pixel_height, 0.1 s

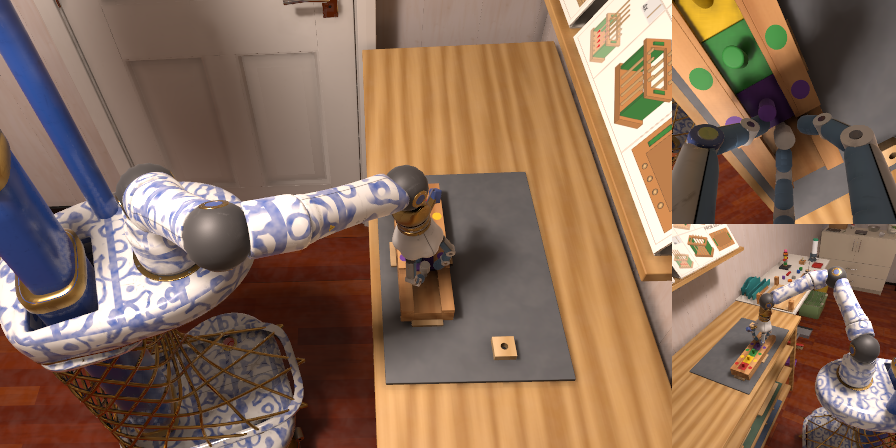R 113 1025 675, 18 98 4, 54 -6 -84, 34, tips 0 -26 146, 22 12 146, -22 13 146. Base. Camera 1093, -5 79 61, 100 6 0

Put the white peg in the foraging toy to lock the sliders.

R424263074500500500503t500497500i503502500m497502500 B500500500
